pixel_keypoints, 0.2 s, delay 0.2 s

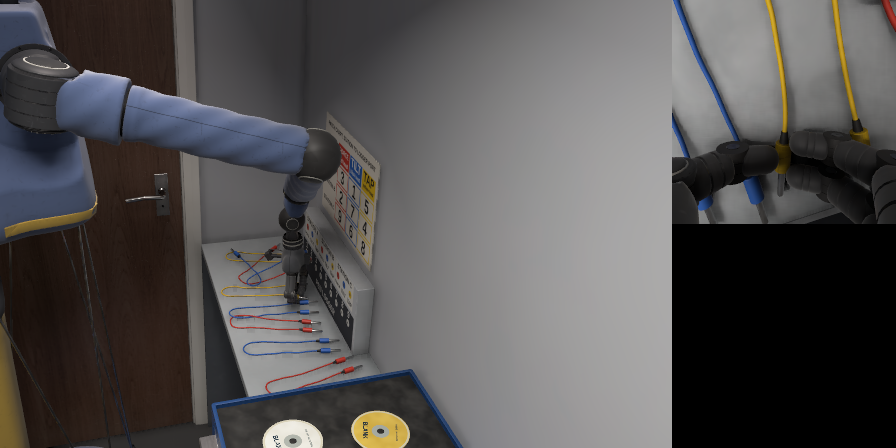R -124 223 2072, 1 90 43, 17 -43 89, 7, tips 0 -16 158, 15 14 160, -15 13 160. Base. Camera 1144, 6 -89 -45

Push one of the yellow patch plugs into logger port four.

R457554499457608501459604497t500508496i500494497m500492497 B500500500
